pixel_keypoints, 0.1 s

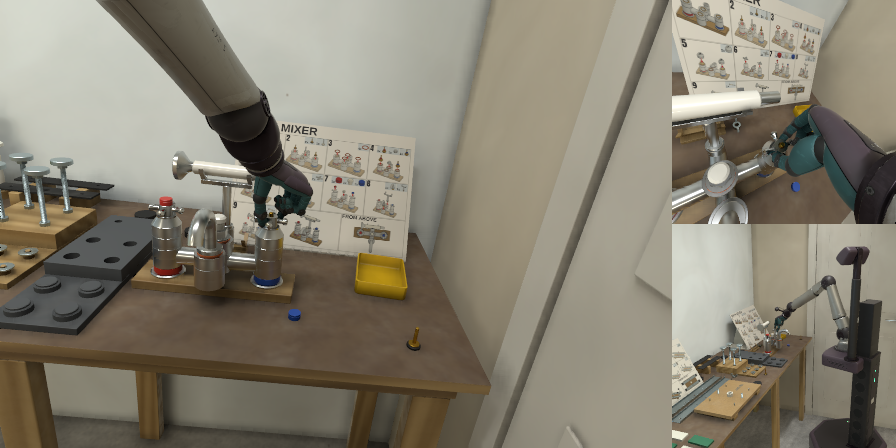R -111 -11 706, -27 80 54, 70 -22 68, 10, tips 15 29 125, 15 64 126, 6 44 74, -10 40 66, -21 39 59. Base. Camera 407, 12 -92 -36

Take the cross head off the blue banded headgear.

R450398500431491505441487495t501509497i501490497m500500499r500500498l500501499
